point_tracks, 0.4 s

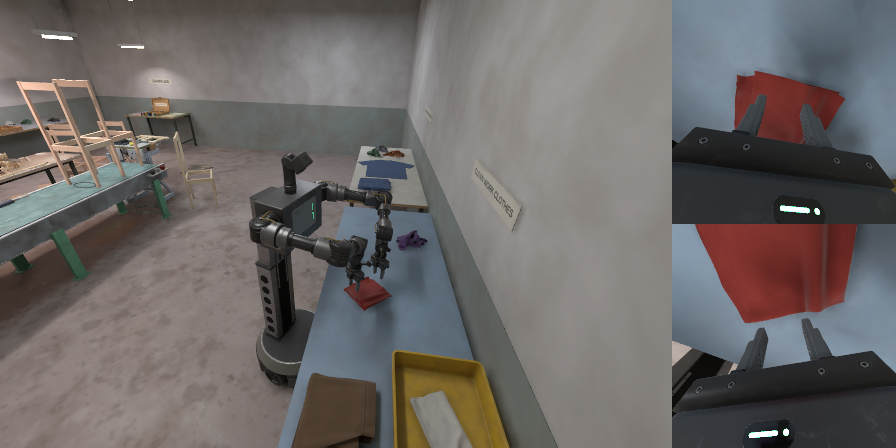R 101 348 1569, -2 86 50, 57 42 -70, 48. L 251 298 1660, -1 86 50, 57 42 -71, 48. Base. Camera 1180, 2 -86 -50
0: (354.2, 268.2, 1.509)
1: (349.3, 281.5, 1.593)
2: (356.8, 288.6, 1.545)
10: (379.2, 257.0, 1.599)
11: (381.3, 276.4, 1.636)
12: (373.5, 270.1, 1.684)
base: (0.000, 0.000, 0.000)

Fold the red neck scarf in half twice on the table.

0: (353.9, 267.7, 1.510)
1: (349.0, 281.0, 1.595)
2: (356.5, 288.0, 1.546)
10: (378.8, 256.4, 1.601)
11: (380.9, 275.8, 1.638)
12: (373.1, 269.5, 1.686)
